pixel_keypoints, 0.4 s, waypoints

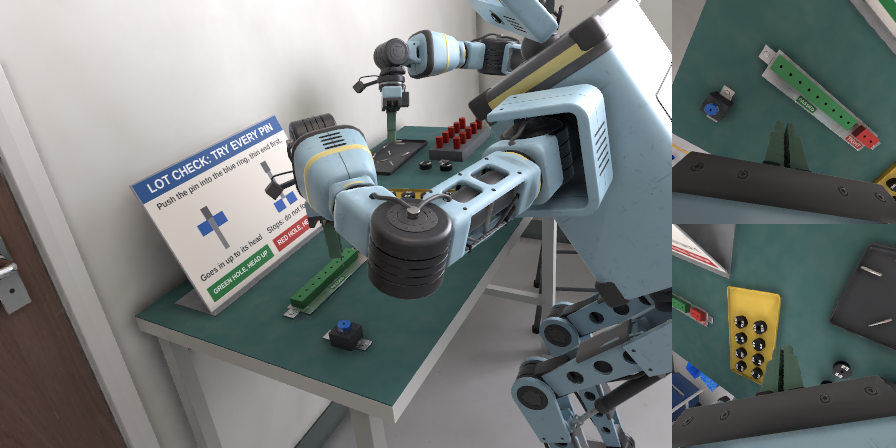R 143 -222 1427, 2 100 8, 5 -8 100, 3. L -1 45 991, 16 89 43, 15 -45 88, 3. Base. Camera 575, -16 -89 -44

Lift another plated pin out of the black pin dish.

R561297487557366480561368473 L490416590500498583499504589 B500500500
